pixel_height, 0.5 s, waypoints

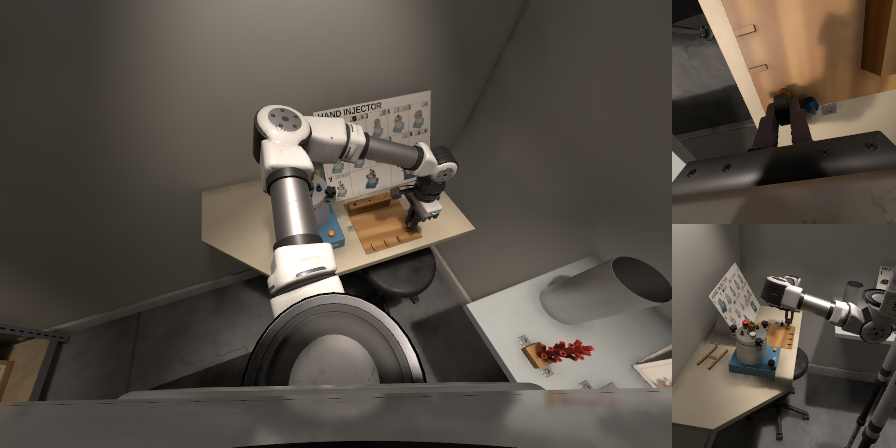R 240 571 415, -1 100 0, -31 0 95, 15. Base. Head -1 55. Camera 626, 0 82 57, 100 0 0

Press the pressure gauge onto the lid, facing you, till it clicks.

R413209107500500500485 B500500500 E500500
